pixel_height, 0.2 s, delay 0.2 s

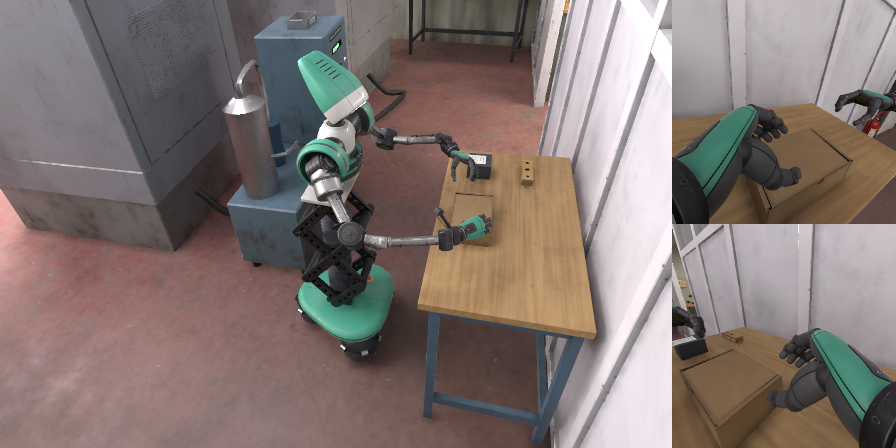R 421 1134 1344, 25 63 73, 91 -42 5, 50, tips 15 15 125, 21 79 126, 4 79 125, -12 80 122, -28 82 109. L 441 1117 1629, -17 62 -77, -85 30 43, 55, tips 15 -12 124, 21 -82 125, 4 -82 125, -12 -83 122, -27 -85 109. Base. Camera 1302, -6 63 78, 100 9 0

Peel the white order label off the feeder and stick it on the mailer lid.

R473223168500500500501t501500500i500500500m500499500r500500500l500500500 L465163171498475467501t500500500i500500500m500500500r500500500l500500500 B500500500
